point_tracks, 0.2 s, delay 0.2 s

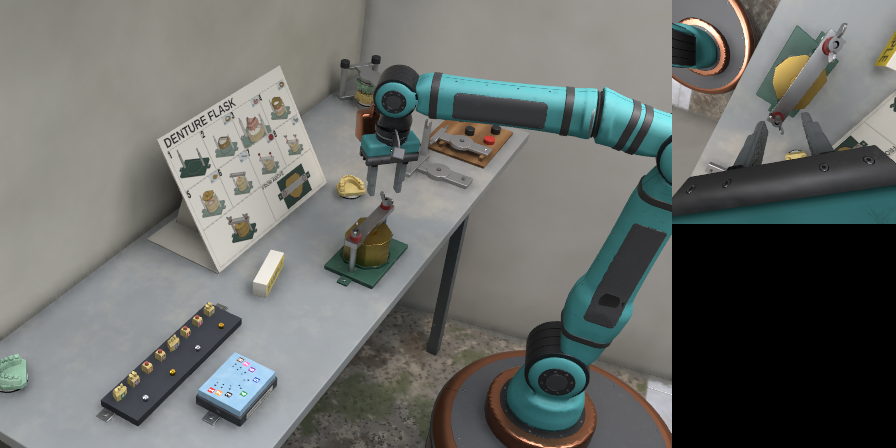R 101 -76 1773, -8 80 60, -95 12 -29, 48. Camera 1142, 8 -80 -59
0: (390.3, 136.8, 1.701)
1: (398.5, 184.6, 1.783)
2: (368.2, 188.1, 1.763)

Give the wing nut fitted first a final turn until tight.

0: (380.4, 143.8, 1.666)
1: (378.8, 185.9, 1.764)
2: (368.7, 202.8, 1.711)
